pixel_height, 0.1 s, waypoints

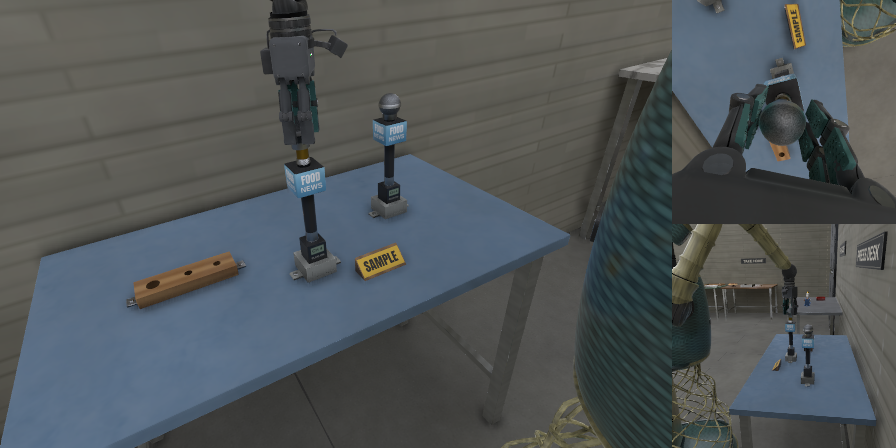R -73 215 666, 0 100 0, -9 0 -100, 49. Base. Camera 526, -3 53 85, 100 6 0

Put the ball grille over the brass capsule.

R302139290500467500486 B500500500
